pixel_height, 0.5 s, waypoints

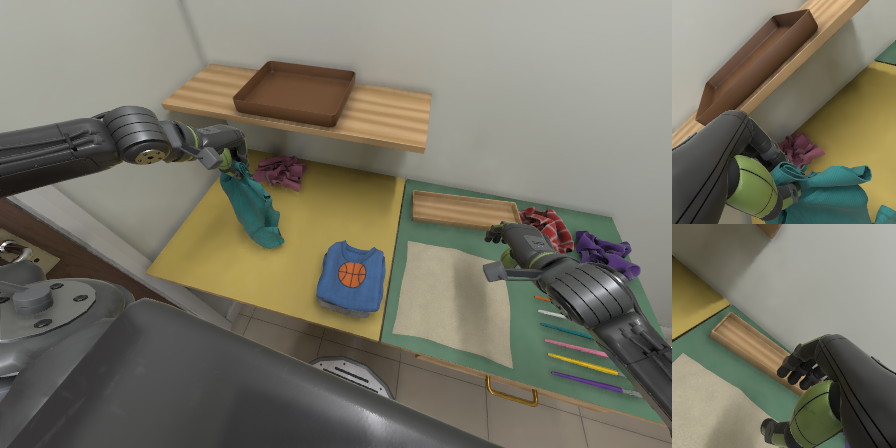R 342 486 269, 5 96 26, 17 -26 95, 48, tips 15 15 124, 21 78 126, 4 78 125, -13 79 122, -28 81 110. L -209 396 435, 9 98 18, -43 20 -88, 3, tips 15 -29 124, 19 -46 124, 4 -47 125, -13 -47 122, -28 -90 109. Base. Head 20 55. Camera 677, 0 82 58, 100 0 0

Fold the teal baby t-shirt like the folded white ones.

R492251191499500501499t500500500i500501499m500500500l500500500 L241149336500499500497t502485495i501509497m501504498r500499500l500500500 B500500500
